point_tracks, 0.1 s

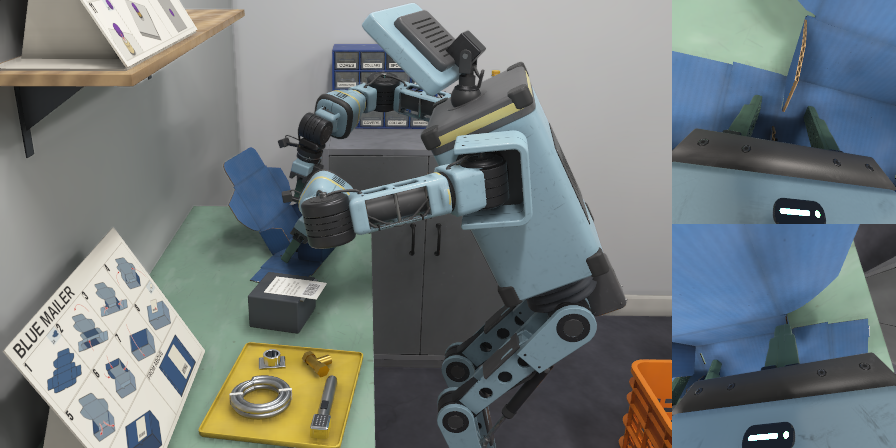R -106 -73 1963, -25 86 45, 30 -37 88, 0. L -113 70 1795, -50 73 47, 31 -36 88, 60. Base. Camera 751, 0 -93 -37
0: (306.9, 157.8, 1.909)
1: (295.5, 198.0, 1.954)
2: (298.0, 195.6, 1.972)
10: (313.4, 215.8, 1.739)
11: (296.2, 244.7, 1.830)
12: (284.7, 257.1, 1.759)
base: (0.000, 0.000, 0.000)

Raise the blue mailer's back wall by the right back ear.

0: (306.2, 159.3, 1.910)
1: (295.4, 199.7, 1.955)
2: (298.0, 197.2, 1.973)
10: (313.3, 221.9, 1.746)
11: (295.8, 250.7, 1.836)
12: (285.1, 263.4, 1.765)
